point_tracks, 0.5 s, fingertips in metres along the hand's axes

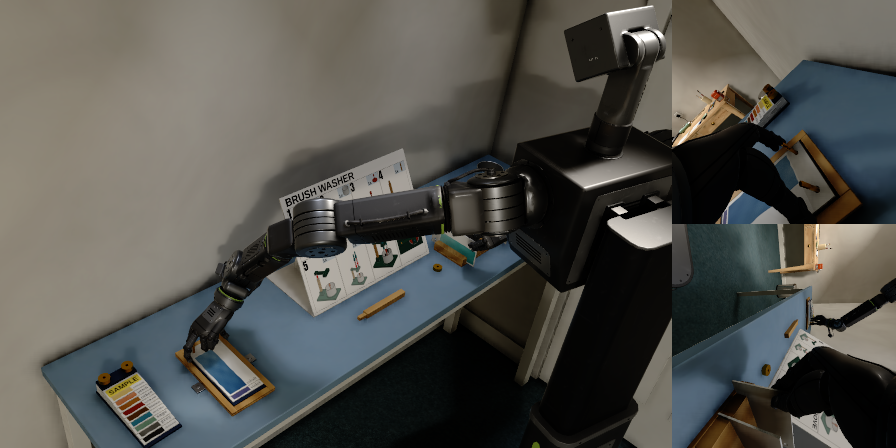R 369 57 1835, -54 24 80, -72 35 -59, 0, tips 12 33 105, 20 43 106, 5 44 104, -9 35 47, -18 35 43. L -284 267 1522, -6 80 60, 73 -37 57, 81, tips 13 10 103, 20 -87 105, 6 -89 105, -8 -34 56, -18 -33 50. Base. Camera 1157, 8 -81 -58
0: (507.5, 234.2, 1.738)
1: (476.2, 243.3, 1.841)
2: (471.7, 246.1, 1.829)
3 thumb: (0.012, 0.033, 0.105)
4 index: (0.020, 0.043, 0.106)
5 middle: (0.005, 0.044, 0.104)
6 ring: (-0.009, 0.035, 0.047)
7 little: (-0.018, 0.035, 0.043)
10: (203.1, 304.6, 1.451)
11: (225.0, 333.8, 1.551)
12: (186.5, 355.3, 1.494)
13 thumb: (0.013, 0.010, 0.103)
14 index: (0.020, -0.087, 0.105)
15 middle: (0.006, -0.089, 0.105)
16 ring: (-0.008, -0.034, 0.056)
17 little: (-0.018, -0.033, 0.050)
base: (0.000, 0.000, 0.000)

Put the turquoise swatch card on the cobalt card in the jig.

0: (507.5, 234.3, 1.738)
1: (476.2, 243.3, 1.841)
2: (471.6, 246.1, 1.829)
3 thumb: (0.013, 0.047, 0.100)
4 index: (0.019, 0.040, 0.105)
5 middle: (0.005, 0.042, 0.103)
6 ring: (-0.009, 0.036, 0.047)
10: (203.1, 304.7, 1.451)
11: (222.6, 335.2, 1.547)
12: (189.2, 353.9, 1.498)
13 thumb: (0.013, 0.001, 0.105)
14 index: (0.020, -0.084, 0.105)
15 middle: (0.006, -0.078, 0.105)
17 little: (-0.018, -0.033, 0.049)
